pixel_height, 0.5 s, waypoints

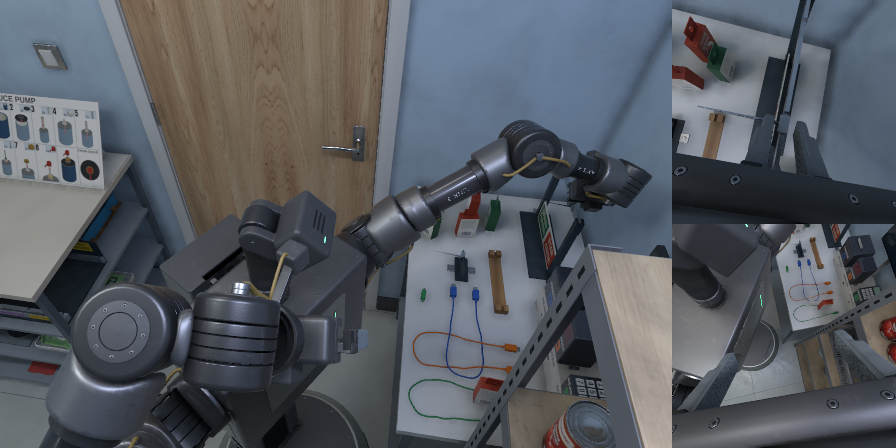R -27 528 293, 28 83 48, 96 -23 -17, 110. L 649 902 901, 8 87 50, 99 0 -16, 23. Base. Camera 1160, 0 74 67, 100 0 0

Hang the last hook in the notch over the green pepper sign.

R313336632 L568201281501500500500 B500500500
